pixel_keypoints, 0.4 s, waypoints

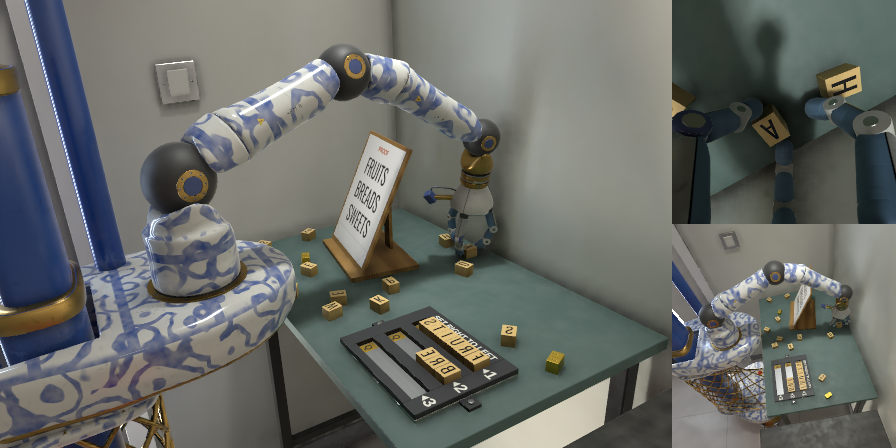R 289 43 1191, -1 86 50, 53 -42 74, 44, tips 0 -30 147, 26 15 146, -26 15 147. Base. Camera 523, -8 -93 -36

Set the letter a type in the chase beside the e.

R634456500623535504631520496t500509500i495497500m506497500
